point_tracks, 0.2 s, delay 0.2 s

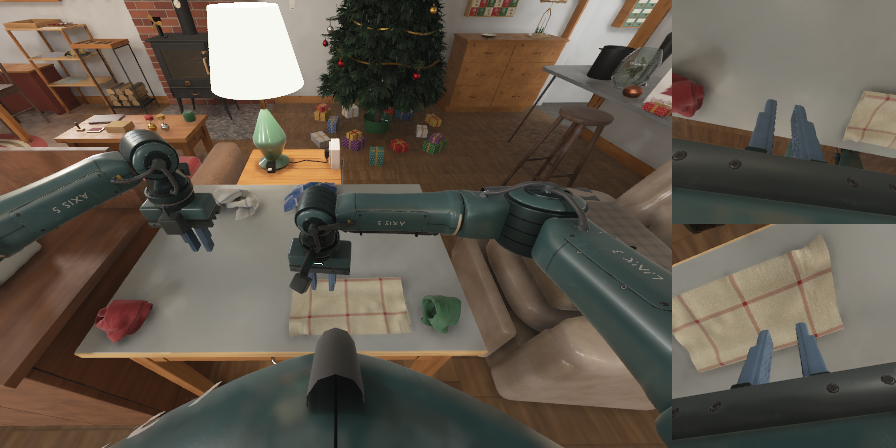R -28 127 526, 0 71 71, -100 -6 6, 27. L -282 44 519, 0 71 70, 100 -1 1, 18. Base. Head 0 45. Camera 1320, 0 -71 -71
0: (319.2, 246.9, 0.441)
1: (332.7, 283.4, 0.525)
2: (311.0, 281.9, 0.528)
10: (175.4, 199.2, 0.435)
11: (210.1, 243.6, 0.520)
12: (192.1, 243.8, 0.519)
base: (0.000, 0.000, 0.000)
head: (-0.001, 0.786)

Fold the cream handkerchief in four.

0: (297.9, 258.7, 0.468)
1: (313.8, 291.0, 0.553)
2: (292.9, 291.3, 0.553)
